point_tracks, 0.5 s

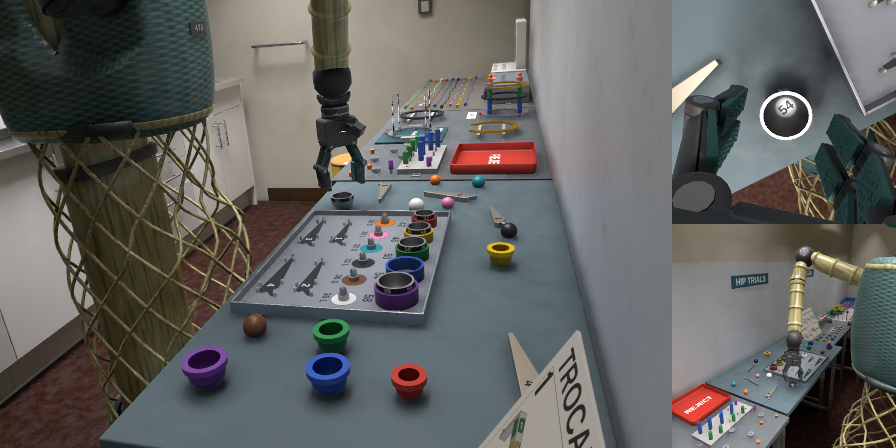R 13 -103 1290, 9 93 35, -90 23 -38, 74. Base. Camera 431, -9 -93 -35
0: (335.7, 127.8, 1.247)
1: (358.2, 174.7, 1.307)
2: (322.3, 182.9, 1.272)
base: (0.000, 0.000, 0.000)

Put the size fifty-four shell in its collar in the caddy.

0: (336.3, 139.6, 1.256)
1: (358.6, 185.7, 1.316)
2: (322.9, 194.1, 1.281)
